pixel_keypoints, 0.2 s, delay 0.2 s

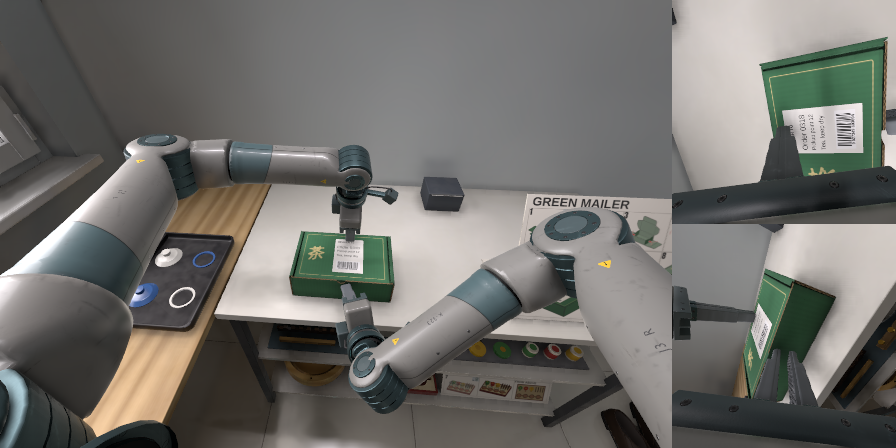R 27 165 673, -14 -27 95, 17 94 29, 13. L 39 34 770, 2 56 83, -8 83 -55, 0. Base. Head 20 41. Camera 628, 0 -75 -66

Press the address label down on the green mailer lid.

R521646503509594504511608501 L514484490513528491513518491 B500500500
